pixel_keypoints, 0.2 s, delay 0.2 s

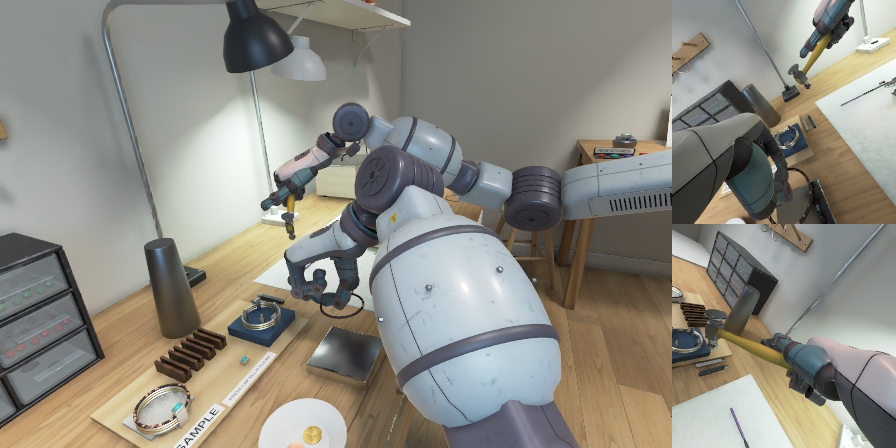R -98 -20 832, -8 90 42, -100 -5 -9, 0, tips 83 119 97, 33 54 71, 7 54 66. L -25 133 572, 0 91 41, 94 14 -31, 0, tips 24 -48 133, 28 -65 135, 9 -55 79. Base. Camera 426, -6 -93 -38

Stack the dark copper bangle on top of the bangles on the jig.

R459413501462486500454485500t501499501i500502499m500502500 L425508561445601557434600557t501490495i502509495m500500500 B500500500
